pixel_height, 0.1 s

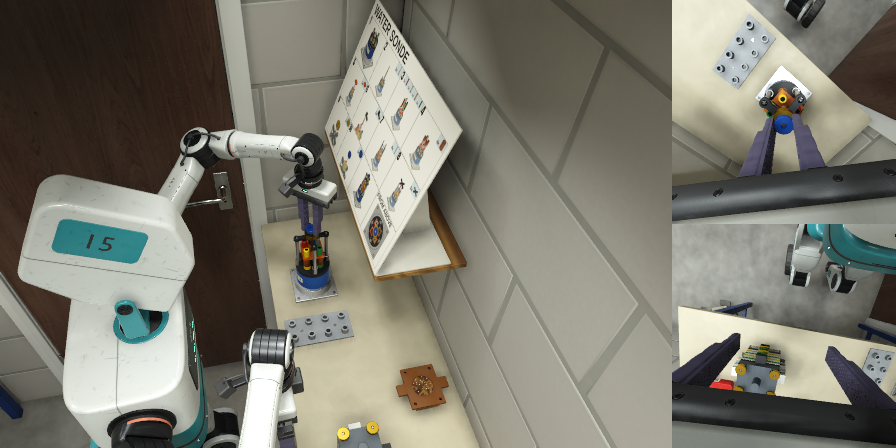R -98 992 437, 0 100 0, -25 0 97, 128. L -60 1015 969, 0 100 0, -87 0 49, 26. Base. Camera 1254, 0 72 70, 100 -1 0

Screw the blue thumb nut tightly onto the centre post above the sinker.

R281419262 L310227240500554500474
